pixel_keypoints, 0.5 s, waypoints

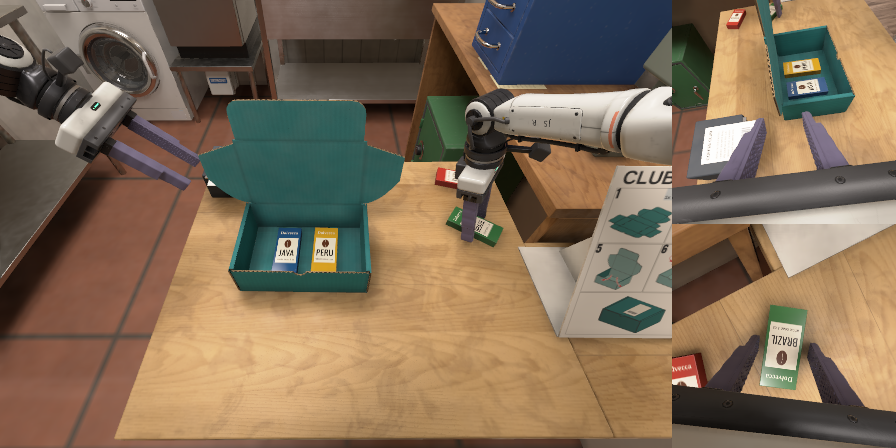R 306 0 676, 20 71 68, -58 64 -50, 70. L -271 -98 553, 71 45 55, -2 78 -62, 52. Base. Head 0 52. Camera 547, 0 -62 -78

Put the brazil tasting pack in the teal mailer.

R642433500641486489632511511 L279357500 B500500500 E500500
